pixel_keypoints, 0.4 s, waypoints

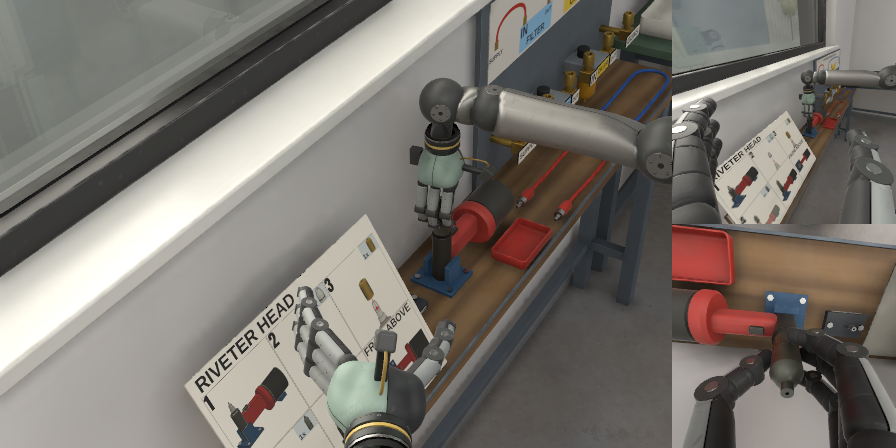R 189 -17 1562, 7 78 63, -44 59 -68, 23, tips 0 -19 145, 23 11 144, 0 22 147, -23 10 144. L 39 103 897, 1 -57 82, 99 12 7, 126, tips 0 76 145, 23 -74 147, 0 -74 147, -23 -74 147. Base. Camera 1127, -8 -78 -62

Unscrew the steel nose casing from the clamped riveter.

R604402499600478496608491502t500508497i500501500m500489497r500500500 L540779500606661500467636500 B500500500
